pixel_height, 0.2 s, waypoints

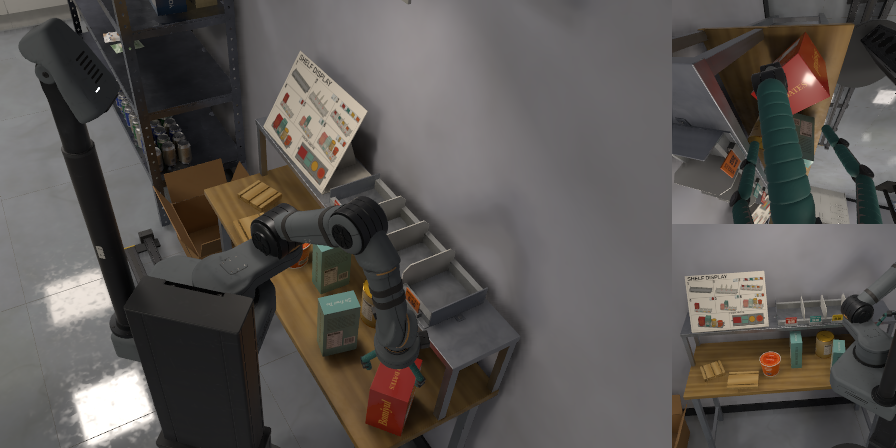R 198 1271 871, 13 92 36, -33 38 -86, 128. Base. Camera 1512, 2 68 73, 100 -4 0

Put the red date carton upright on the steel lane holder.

R398361225483500506500 B500500500
